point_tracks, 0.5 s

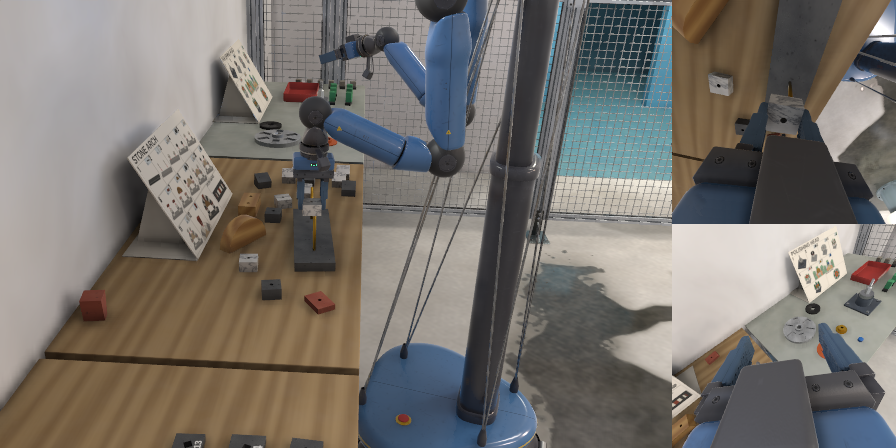R -7 -546 2142, -73 6 68, 64 -31 70, 94. L -59 -50 1585, -5 91 42, 99 1 11, 43. Base. Camera 796, 3 -90 -43
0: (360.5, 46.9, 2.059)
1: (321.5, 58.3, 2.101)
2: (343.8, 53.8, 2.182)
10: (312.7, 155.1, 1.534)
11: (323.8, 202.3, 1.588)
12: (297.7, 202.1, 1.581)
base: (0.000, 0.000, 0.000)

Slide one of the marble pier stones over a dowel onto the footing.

0: (360.4, 46.9, 2.059)
1: (321.4, 58.4, 2.101)
2: (343.7, 53.8, 2.182)
10: (315.8, 149.4, 1.564)
11: (324.7, 196.0, 1.618)
12: (302.5, 195.4, 1.613)
